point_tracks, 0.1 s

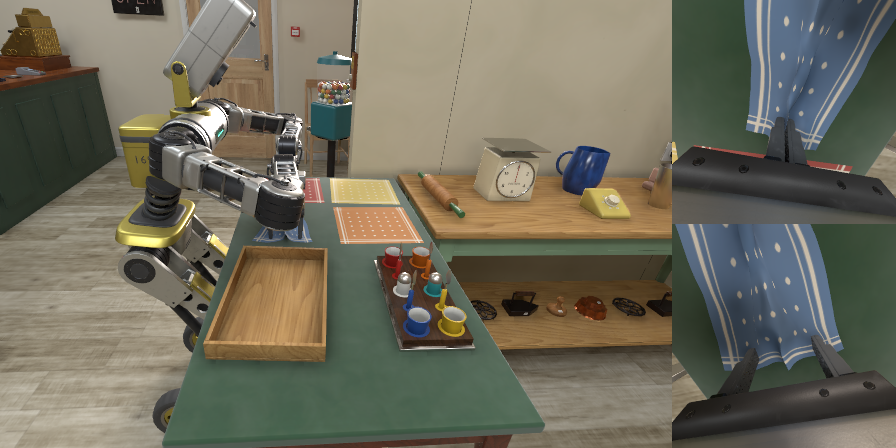R -148 30 1072, -4 89 46, 100 1 7, 74. L -159 -58 1239, -4 89 46, -100 -1 -7, 2. Base. Camera 543, 4 -89 -46
0: (283.6, 195.6, 1.016)
1: (268.3, 233.1, 1.068)
2: (300.6, 233.4, 1.075)
10: (287.3, 172.2, 1.184)
11: (284.7, 205.8, 1.238)
12: (291.2, 205.9, 1.240)
base: (0.000, 0.000, 0.000)

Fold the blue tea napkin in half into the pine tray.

0: (283.7, 196.2, 1.017)
1: (269.1, 233.7, 1.069)
2: (299.8, 234.0, 1.076)
10: (287.4, 173.1, 1.186)
11: (285.0, 206.6, 1.240)
12: (290.9, 206.7, 1.241)
